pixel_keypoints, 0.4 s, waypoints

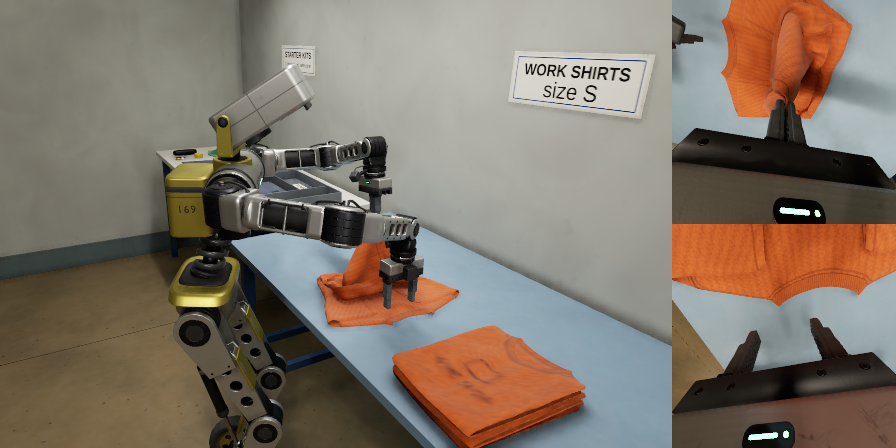R 170 204 1314, -2 94 34, 86 -16 49, 70. L 120 -24 1486, 4 97 25, -50 -19 84, 3. Base. Camera 724, 2 -94 -34

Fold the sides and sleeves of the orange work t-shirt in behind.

R566554524549620524575608524 L531416518531474512533475518 B500500500
